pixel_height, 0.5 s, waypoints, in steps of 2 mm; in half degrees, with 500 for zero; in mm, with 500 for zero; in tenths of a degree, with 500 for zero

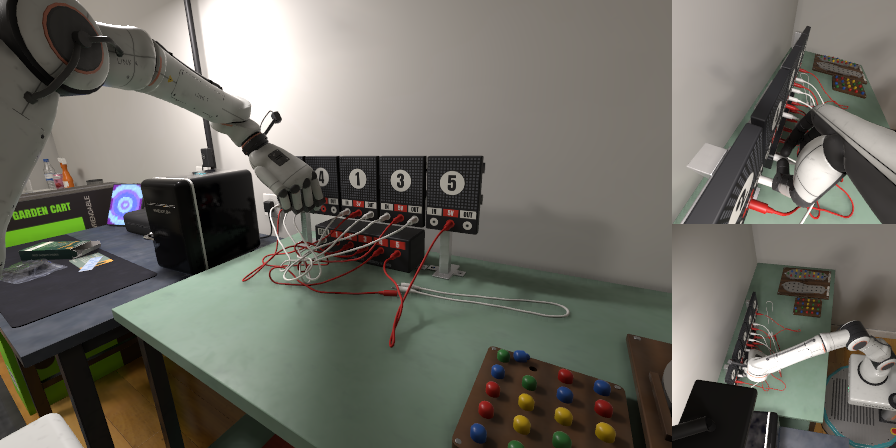R -88 197 809, 14 91 39, 77 15 -62, 0, tips 25 52 155, 26 78 157, 9 63 91, -14 60 81, -31 59 73. Base. Camera 1097, -2 28 96, 100 6 0

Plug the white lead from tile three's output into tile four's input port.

R306211449500500500501t500504498i501496498m500500500r500500500l501500500 B500500500
